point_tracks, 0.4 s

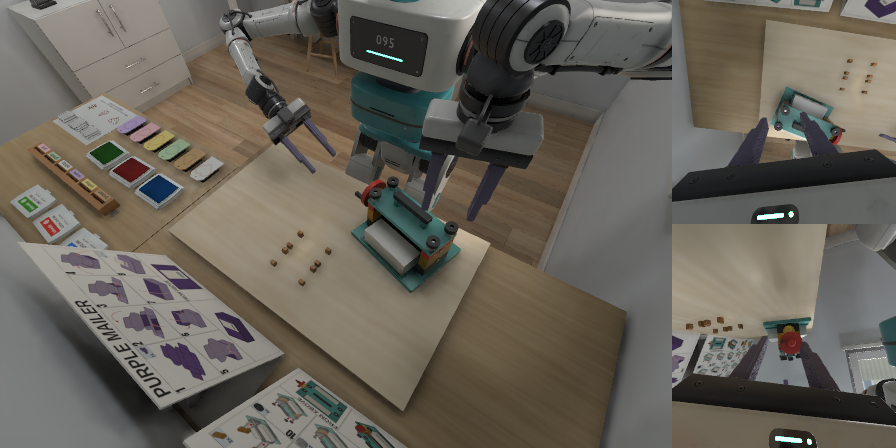R -38 -170 819, 66 75 -8, 75 -65 11, 61. L 182 -29 493, 5 59 81, -94 -25 24, 60. Base. Camera 681, -5 -59 -81
0: (291.4, 126.3, 0.828)
1: (309.1, 168.6, 0.814)
2: (332.0, 149.5, 0.823)
10: (471.4, 145.5, 0.396)
11: (423.5, 198.9, 0.503)
12: (474.5, 210.7, 0.484)
base: (0.000, 0.000, 0.000)

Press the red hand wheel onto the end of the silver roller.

done
